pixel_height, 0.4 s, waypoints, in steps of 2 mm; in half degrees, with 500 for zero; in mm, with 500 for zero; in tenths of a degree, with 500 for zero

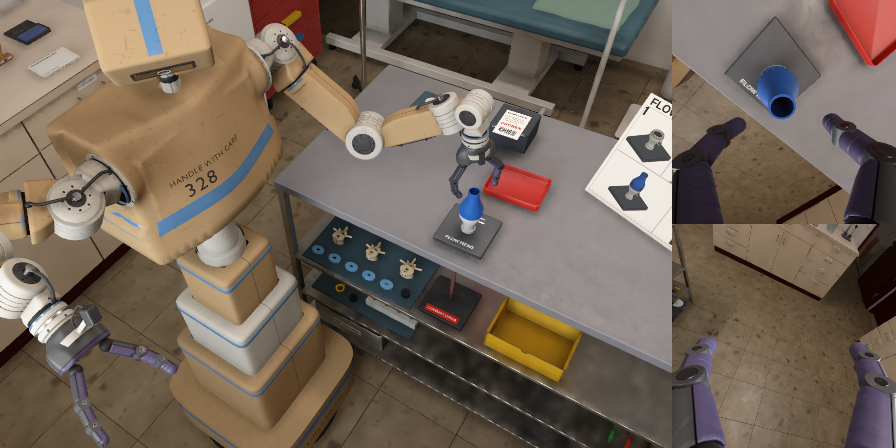R -337 791 360, 70 50 -51, -38 -34 -86, 126, tips 0 -74 146, 0 74 147. L 280 1056 1004, 13 99 -4, 95 -11 28, 75, tips 0 46 146, 0 -46 147. Base. Camera 2042, -5 76 65, 100 6 0

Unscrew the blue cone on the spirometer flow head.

R136398625500500500500 L473199465508557510501t500500500i500500500
